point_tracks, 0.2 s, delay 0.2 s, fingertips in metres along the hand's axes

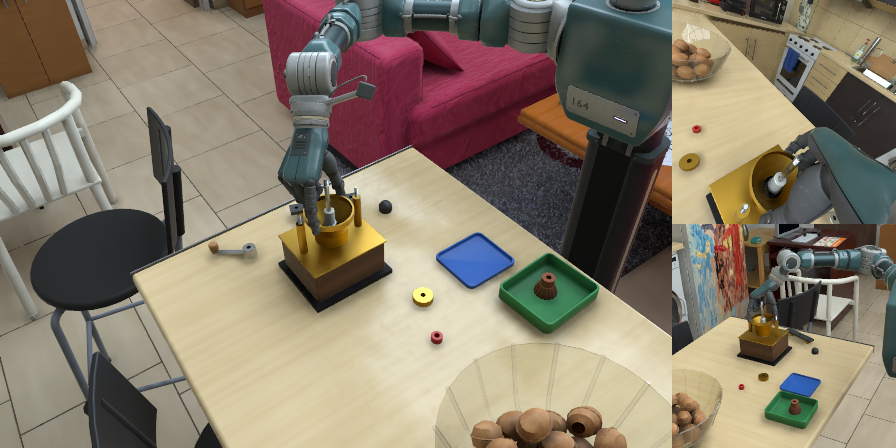R -14 -24 994, 30 77 55, -45 63 -64, 55, tips 15 -1 125, 15 93 126, 7 45 63, -10 43 56, -22 42 51. Camera 796, -7 -74 -67
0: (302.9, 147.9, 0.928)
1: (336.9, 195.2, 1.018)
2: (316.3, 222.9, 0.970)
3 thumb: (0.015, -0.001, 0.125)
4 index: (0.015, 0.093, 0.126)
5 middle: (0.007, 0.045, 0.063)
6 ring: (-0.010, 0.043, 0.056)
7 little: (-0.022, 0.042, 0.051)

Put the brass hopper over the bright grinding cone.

0: (302.5, 150.2, 0.931)
1: (334.5, 199.8, 1.016)
2: (318.1, 221.9, 0.978)
3 thumb: (0.016, 0.019, 0.126)
4 index: (0.016, 0.073, 0.127)
